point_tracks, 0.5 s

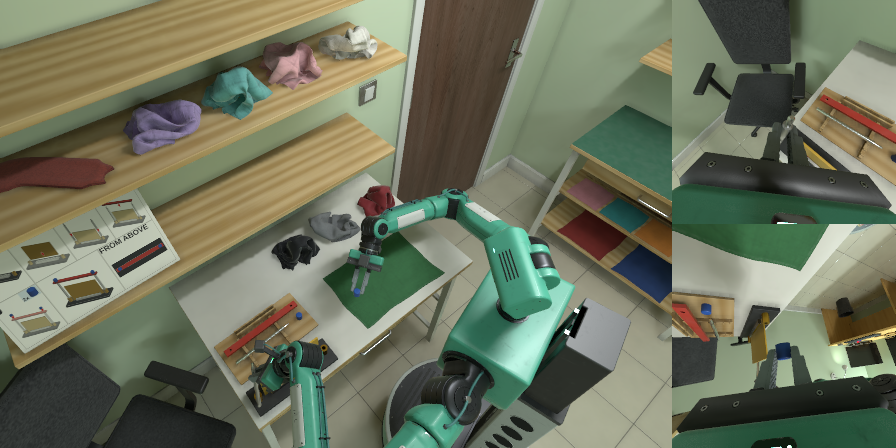R 71 212 1414, -27 96 -4, 94 25 -22, 20. L -218 409 1176, -68 42 61, 31 -58 75, 10. Base. Camera 1405, -1 -63 -77
0: (366.6, 252.5, 1.419)
1: (350.9, 286.3, 1.419)
2: (362.7, 289.9, 1.410)
10: (281.0, 364.3, 1.103)
11: (256.8, 369.3, 1.187)
12: (251.7, 378.8, 1.165)
base: (0.000, 0.000, 0.000)

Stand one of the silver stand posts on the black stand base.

0: (366.7, 252.5, 1.420)
1: (353.9, 287.2, 1.417)
2: (359.8, 288.9, 1.412)
10: (285.0, 377.6, 1.099)
11: (258.8, 379.9, 1.181)
12: (256.7, 387.3, 1.168)
